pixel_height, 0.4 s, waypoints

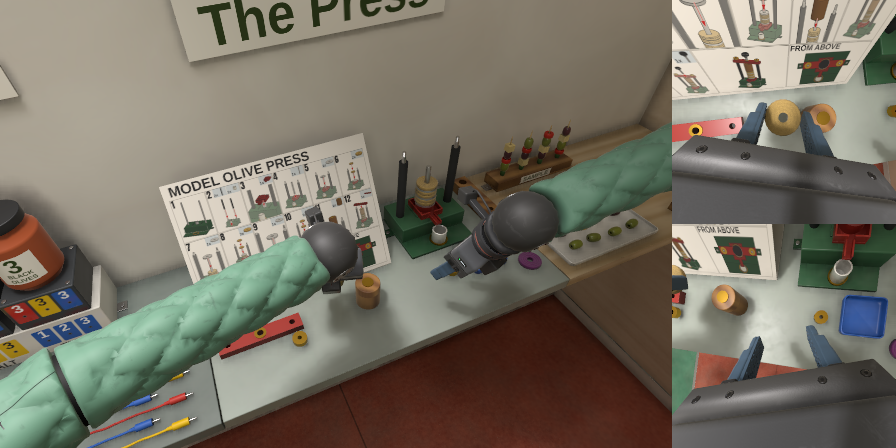R 183 602 515, -33 86 38, 76 0 65, 61. L -44 620 510, -4 87 50, 100 0 7, 48. Base. Camera 725, -4 69 73, 100 6 0

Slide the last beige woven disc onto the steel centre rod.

R453294112500492500500 L380223148500494499493 B500500500
